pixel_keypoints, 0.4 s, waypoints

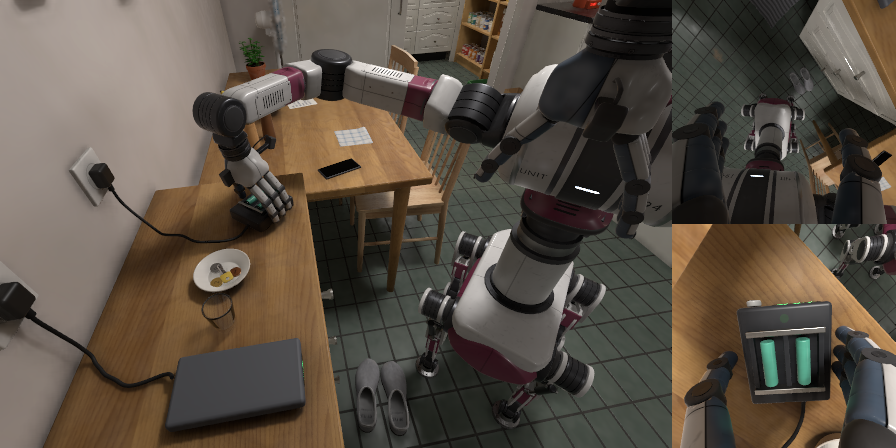R -182 -55 766, 14 63 77, 83 36 -44, 113, tips 0 -65 147, 23 66 147, 0 66 147, -23 66 147. L 249 -39 369, 4 74 67, -81 -37 45, 126, tips 0 76 145, 23 -74 147, 0 -74 147, -23 -74 147. Camera 502, -4 -74 -67

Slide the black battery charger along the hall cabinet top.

R407412508407457505444482509t500502498i500497499m500497499r500497499 L768287500
